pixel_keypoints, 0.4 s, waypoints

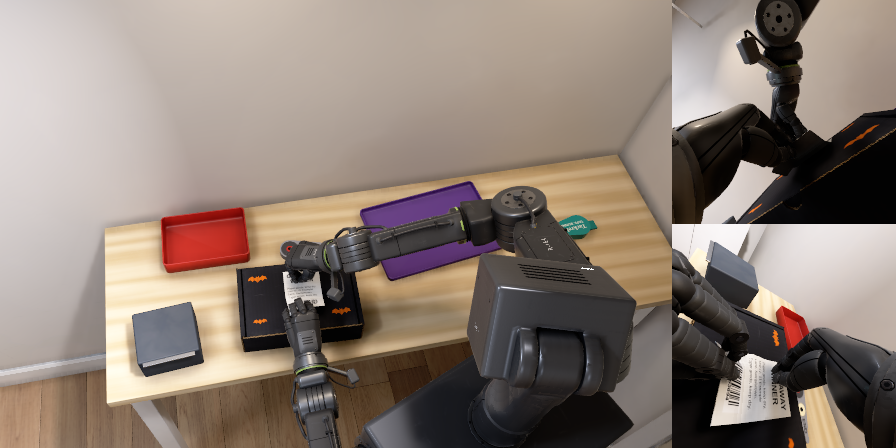R -78 111 1303, -14 51 85, -92 -39 8, 0, tips 12 34 105, 18 42 105, 3 41 105, -10 42 102, -23 44 92. L -63 164 1260, -20 -40 89, 7 90 42, 0, tips 14 -34 105, 18 -42 105, 2 -42 105, -10 -38 101, -23 -40 92. Base. Camera 2054, 4 -55 -83

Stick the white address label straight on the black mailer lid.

R467538500t501504499i500497499m500499499r500500500 L478672500t501481492i498513495m502507496r500500500l500500500 B500500500
